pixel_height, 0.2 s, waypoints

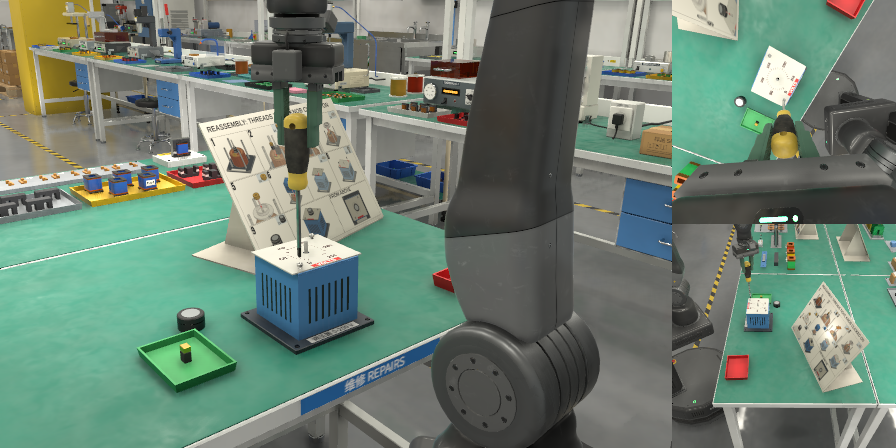R -49 166 844, 0 100 0, 95 0 -32, 31. Base. Camera 469, 0 32 95, 100 -1 0

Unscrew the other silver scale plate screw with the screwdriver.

R297137302500557500491 B500500500
